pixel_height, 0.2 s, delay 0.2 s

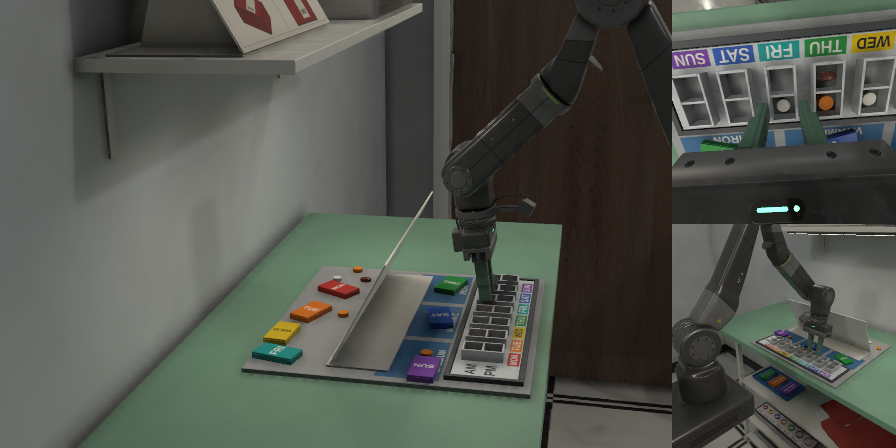R 247 599 1544, 14 99 -4, -25 0 -97, 33. Base. Camera 645, -1 29 96, 100 3 0

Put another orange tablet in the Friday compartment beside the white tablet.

R483278066500500501494 B500500500
